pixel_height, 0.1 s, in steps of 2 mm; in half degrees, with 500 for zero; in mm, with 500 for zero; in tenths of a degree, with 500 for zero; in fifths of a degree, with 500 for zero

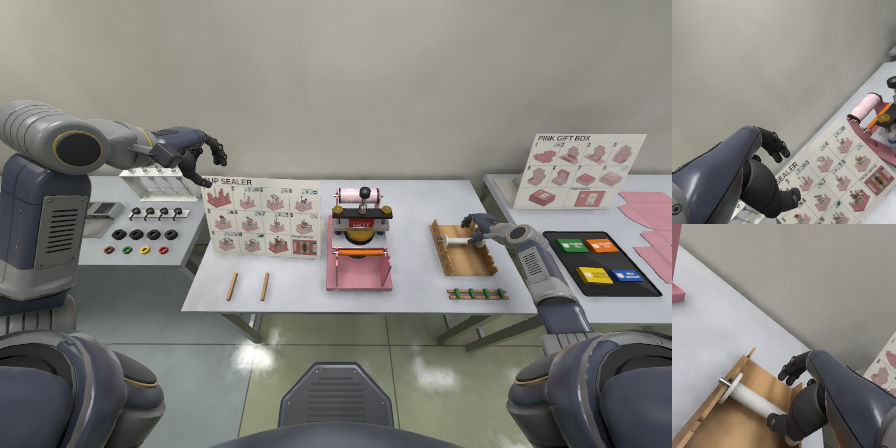R 488 674 481, 0 98 20, 0 -20 98, 48, tips 15 16 125, 24 78 126, 6 79 126, -10 40 66, -22 39 60. L -270 317 393, 7 97 25, -26 26 -93, 44, tips 15 -17 124, 24 -76 125, 6 -76 125, -10 -40 66, -21 -40 59. Base. Head 0 52. Camera 1509, 0 79 61, 100 0 0

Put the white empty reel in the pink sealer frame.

R467233415501501500502t500499500i500501500m500501500r500500500l500500500 L212170596t500500500i500500500m500500500r500500500l500500500 B500500500 E499500
